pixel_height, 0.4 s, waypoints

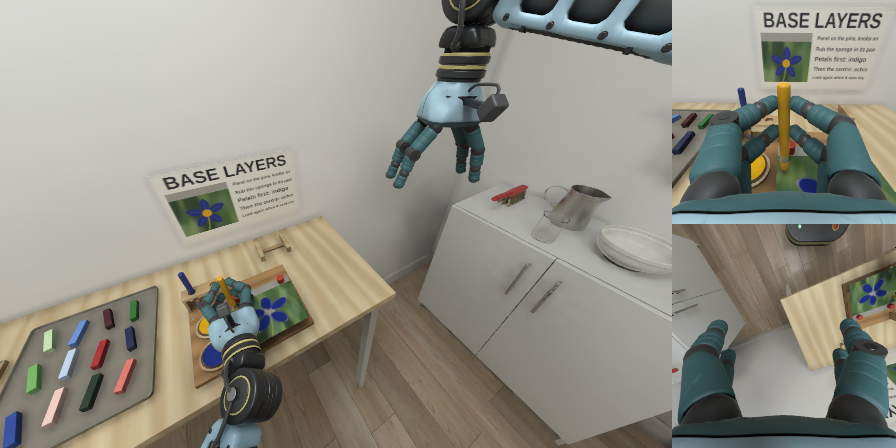R 164 160 357, 0 100 0, -99 0 -16, 112, tips 19 -66 131, 19 66 131, -19 66 131, -19 -66 131. L -241 409 302, -52 1 85, 85 0 52, 7, tips 19 11 130, 19 -12 131, -19 -11 131, -19 12 131. Base. Camera 547, 0 60 80, 100 0 0

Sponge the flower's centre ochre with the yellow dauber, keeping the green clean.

R431172387500500500500 L260289132501501500493t500487494i500520490m500522489r500479489 B500500500
